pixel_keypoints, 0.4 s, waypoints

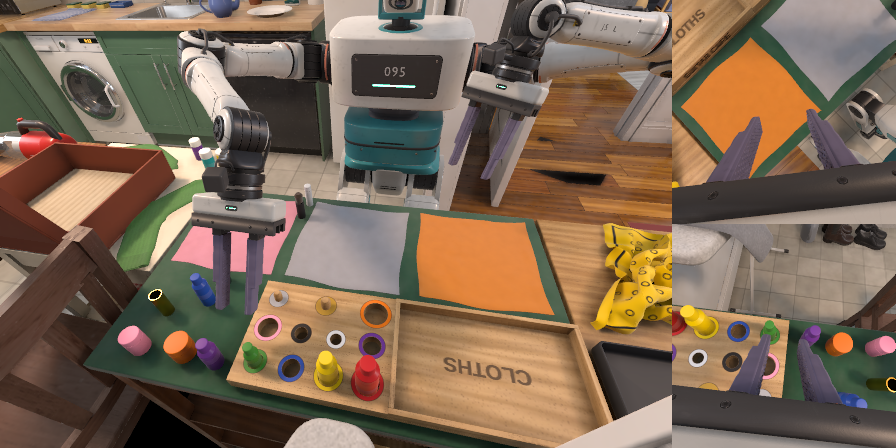R -155 123 486, -8 98 17, -98 -12 19, 37. L 277 -120 637, -21 84 50, -68 -49 55, 62. Base. Camera 553, -5 -71 -70

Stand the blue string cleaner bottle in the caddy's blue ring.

R369453623383557621352549622 L660322500615401500651424500 B500500500
